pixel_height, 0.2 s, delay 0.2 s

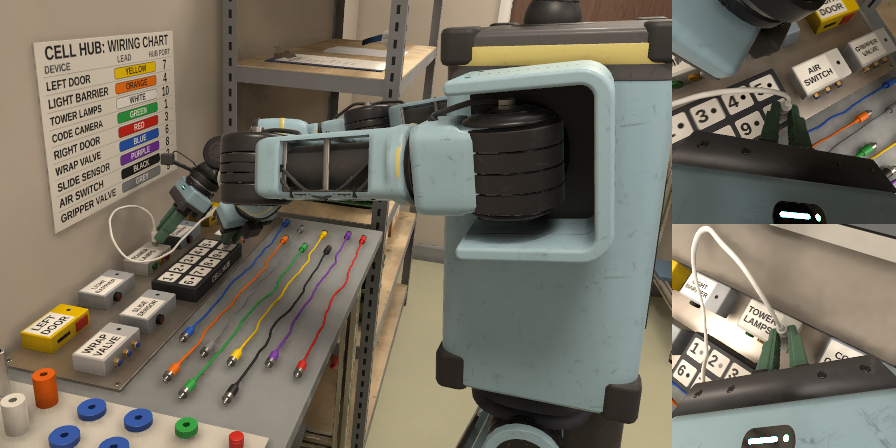R -331 485 1130, -58 76 -29, -44 0 90, 12. L -190 488 1145, -40 76 52, 79 0 61, 12. Base. Camera 546, 2 36 93, 100 -6 0

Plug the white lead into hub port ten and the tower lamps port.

R162242042499500499488 L229242045499500499488 B500500500
